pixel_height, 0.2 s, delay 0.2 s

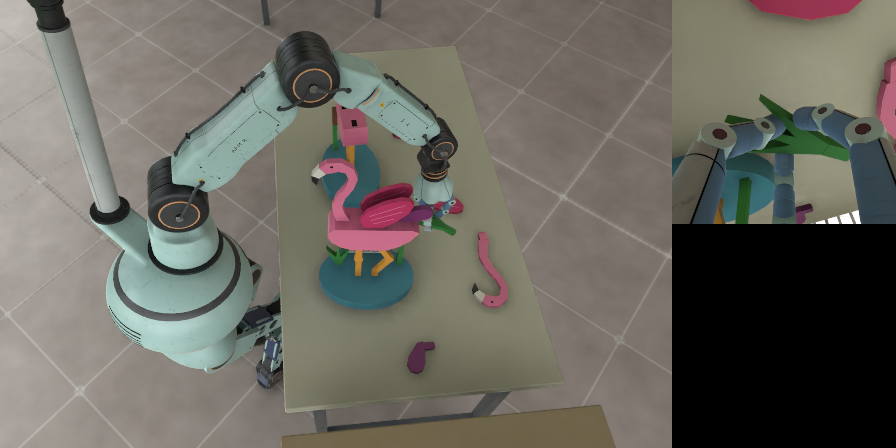R 225 1123 752, 8 99 -11, 69 -14 -71, 22, tips 0 -7 145, 16 8 145, -27 16 147. Base. Camera 1201, -1 84 54, 100 1 0

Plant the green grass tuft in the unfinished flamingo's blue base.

R425208088489467500485t500511494i486493493m520488492 B500500500
